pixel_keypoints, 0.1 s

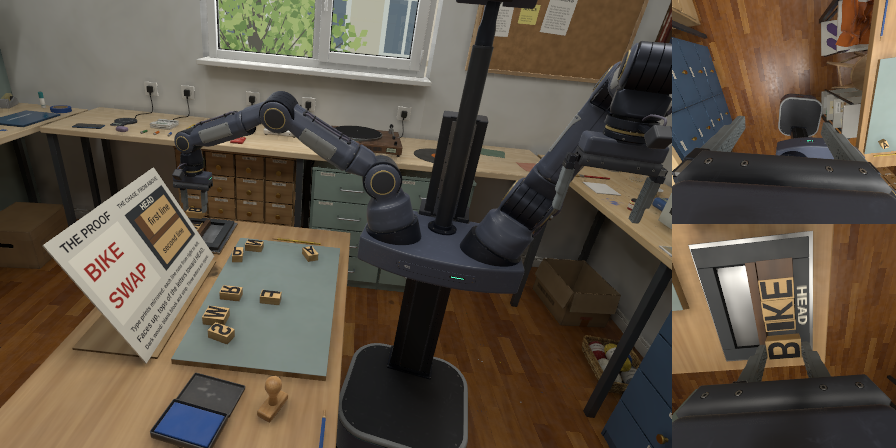R -459 -54 1331, -8 89 45, -99 -10 1, 49. L 441 -27 691, -8 89 45, -96 -20 21, 110. Base. Camera 667, 8 -89 -45

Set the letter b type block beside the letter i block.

R357424501369478501351474501 L786371500717464500800486500
